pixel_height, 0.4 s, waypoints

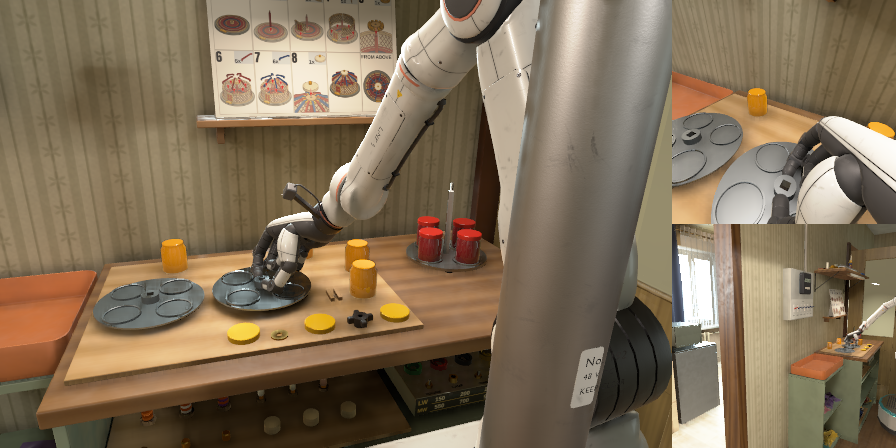R -148 414 827, -44 87 -23, -45 1 89, 12, tips 24 42 154, 26 89 156, 9 62 94, -14 58 84, -30 58 76. Base. Camera 443, 0 32 95, 100 -1 0

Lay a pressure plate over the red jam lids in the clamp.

R279262080500504500488t503521491i504479489m500502495r499503496l500501497
